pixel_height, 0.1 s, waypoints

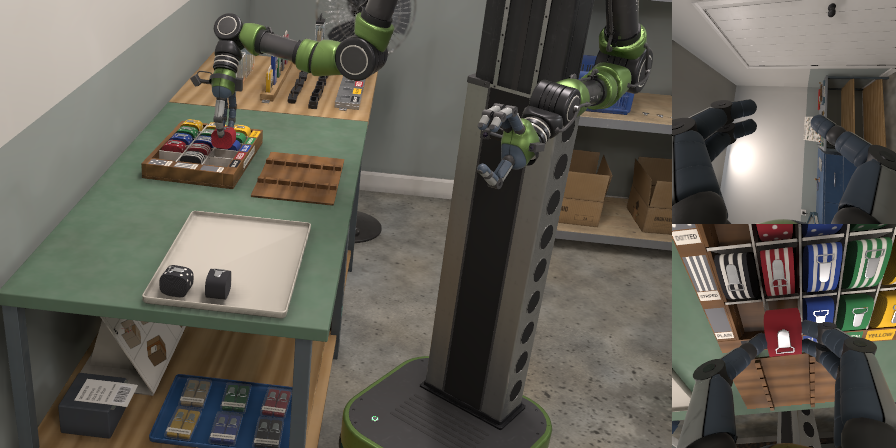R -231 735 2001, 0 100 1, 13 -1 99, 33, tips 0 -25 145, 12 25 147, -12 25 147. L 286 496 1336, -68 -16 -71, -3 98 -20, 55, tips 0 37 135, 12 -35 135, -12 -36 136. Base. Camera 845, 3 44 90, 100 -7 0

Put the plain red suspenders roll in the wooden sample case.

R222139078500500500485t500510497i500493498m500491498 L483147349500500500499t500500500i500500500m500500500 B500500500
